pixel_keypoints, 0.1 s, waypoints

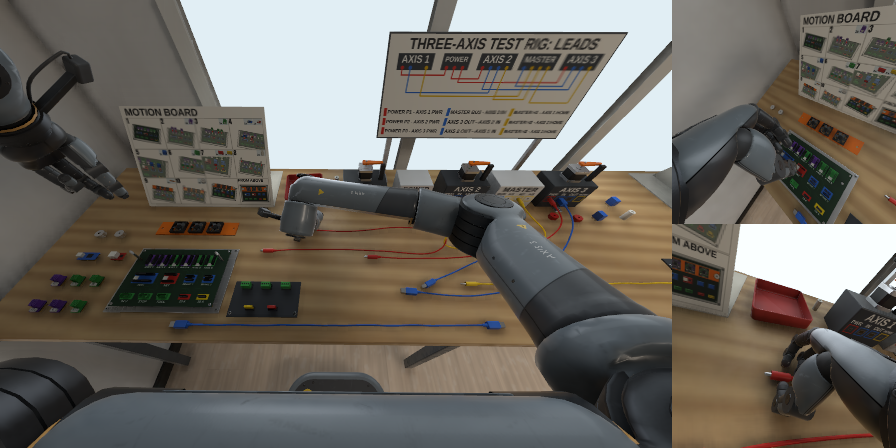R -105 22 699, -25 57 79, 37 -69 62, 11, tips 17 27 107, 26 66 108, 6 44 75, -13 40 66. L -398 -63 401, 25 62 75, 88 18 -44, 20, tips 16 -28 124, 25 -65 124, 6 -65 124, -13 -41 66. Base. Camera 558, 0 -62 -78

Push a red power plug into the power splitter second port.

R472473501464513505467506497t501503499i500496499m500500497r500500497 L194352502285448500274445505t500500500i500499500m500499500r500500500 B500500500
